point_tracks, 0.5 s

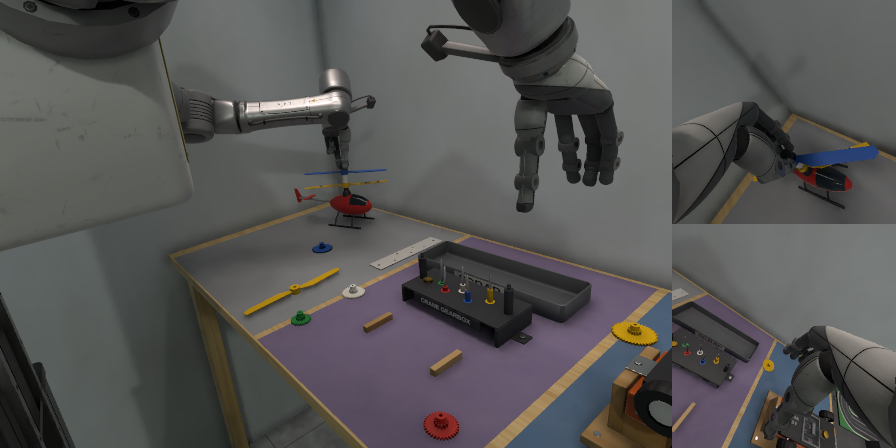R 243 -43 477, 12 93 34, 83 -28 49, 104, tips 9 -10 133, 25 112 135, 7 113 135, -11 113 131. L 21 -168 1183, 13 93 34, 17 32 -93, 10, tips 16 -37 134, 25 -63 135, 7 -63 135, -11 -45 61. Base. Camera 424, -12 -93 -34
0: (557.4, 71.9, 0.437)
1: (517.1, 198.3, 0.447)
2: (580.9, 172.1, 0.508)
3: (0.009, -0.010, 0.133)
4: (0.025, 0.112, 0.135)
5: (0.007, 0.113, 0.135)
6: (-0.011, 0.113, 0.131)
10: (337.2, 118.9, 1.142)
11: (343.7, 163.7, 1.169)
12: (341.7, 161.7, 1.197)
13: (0.016, -0.037, 0.134)
14: (0.025, -0.063, 0.135)
15: (0.007, -0.063, 0.135)
16: (-0.011, -0.045, 0.061)
base: (0.000, 0.000, 0.000)

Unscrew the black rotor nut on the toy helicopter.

0: (558.1, 72.2, 0.437)
1: (517.6, 198.5, 0.447)
2: (581.3, 172.4, 0.508)
10: (338.2, 118.9, 1.141)
11: (347.0, 163.0, 1.173)
12: (339.1, 162.4, 1.191)
13: (0.016, -0.036, 0.134)
14: (0.025, -0.064, 0.135)
15: (0.007, -0.064, 0.135)
16: (-0.011, -0.046, 0.060)
